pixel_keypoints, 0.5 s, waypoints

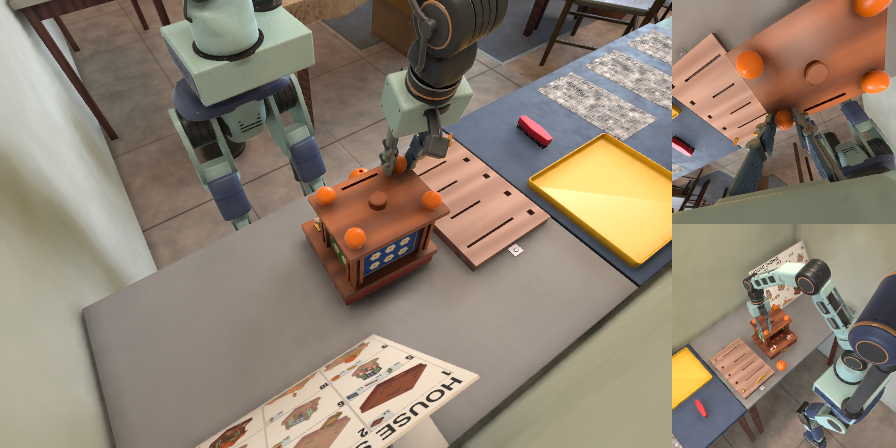R 108 -107 621, -4 36 93, -95 27 -15, 30. Base. Camera 629, -4 -58 -81

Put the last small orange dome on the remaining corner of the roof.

R580337500579398502546410499
